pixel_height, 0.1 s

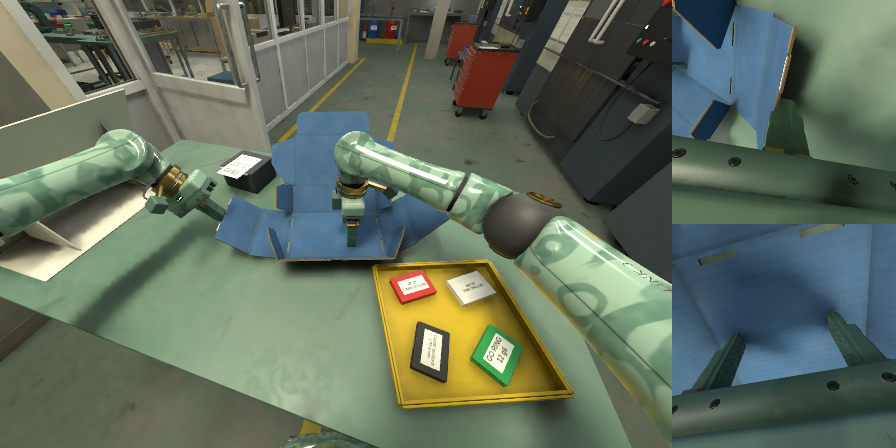R 36 426 398, 0 100 0, 2 0 -100, 90. L -263 384 386, 57 82 2, -82 57 -2, 0. Base. Head 0 46. Camera 440, 0 72 70, 100 0 0

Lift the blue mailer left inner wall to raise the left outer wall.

R349230004500500500501 L232215068500500496501 B500500500 E501500
